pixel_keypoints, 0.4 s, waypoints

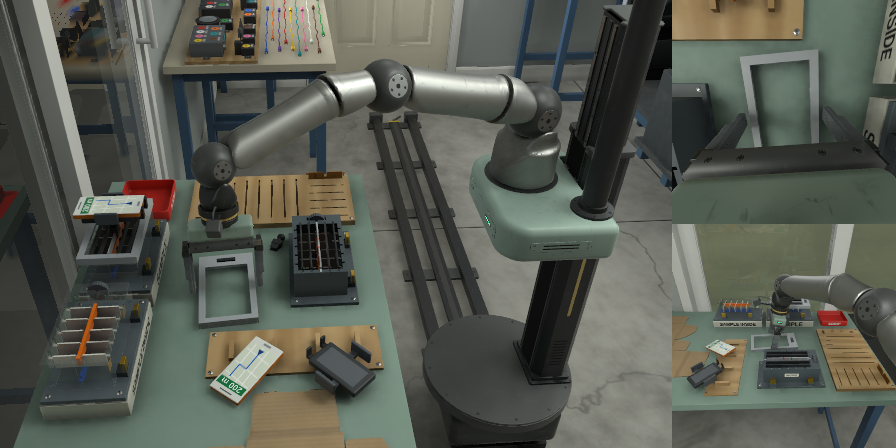R -200 105 1216, 3 91 40, -99 9 -14, 110. Base. Camera 1674, 1 -81 -58

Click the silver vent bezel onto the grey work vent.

R384504504426588504354599504
